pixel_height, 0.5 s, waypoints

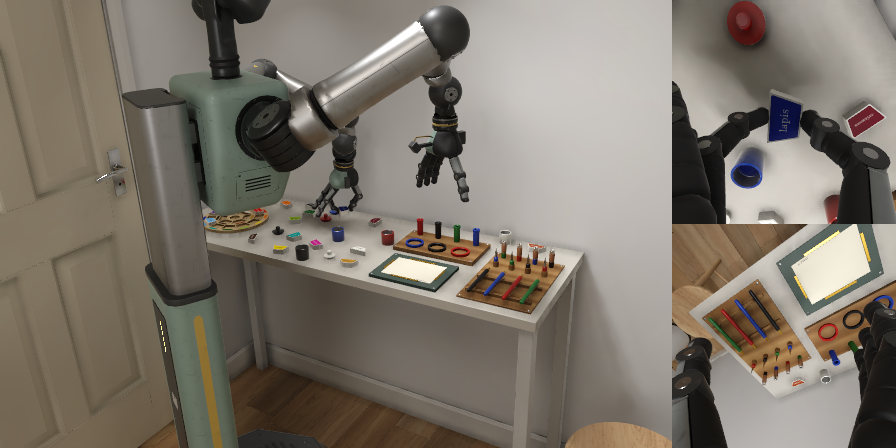R 235 524 1487, 0 100 0, -48 0 88, 126, tips 0 -75 145, 23 74 147, 0 74 147, -23 74 147. L -20 728 1927, -6 98 19, 98 2 21, 25, tips 0 23 145, 23 -90 139, 0 -20 146, -23 -86 141. Base. Camera 797, -2 38 93, 100 6 0

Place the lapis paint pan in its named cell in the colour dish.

R444186274500500500500i500500500m500500500r500500500 L298205069500510501485t500494498i500498499m500508498r500504502 B500500500
